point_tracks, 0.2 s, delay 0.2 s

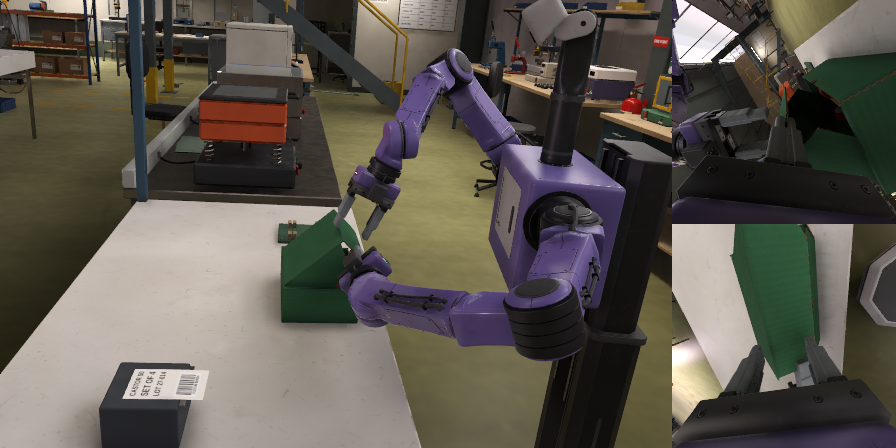R 35 6 1286, -46 85 27, 88 40 25, 58. L 45 64 1257, -10 -34 94, -74 65 15, 2. Base. Camera 626, 7 -94 -33
0: (378.6, 176.6, 1.254)
1: (335.3, 218.4, 1.276)
2: (367.5, 233.1, 1.295)
10: (365.3, 278.2, 1.144)
11: (352.9, 257.1, 1.259)
12: (360.8, 250.3, 1.255)
base: (0.000, 0.000, 0.000)

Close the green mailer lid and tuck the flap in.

0: (373.6, 185.6, 1.257)
1: (330.5, 227.3, 1.278)
2: (362.7, 241.9, 1.297)
10: (365.5, 278.0, 1.144)
11: (353.3, 256.7, 1.258)
12: (360.7, 250.4, 1.255)
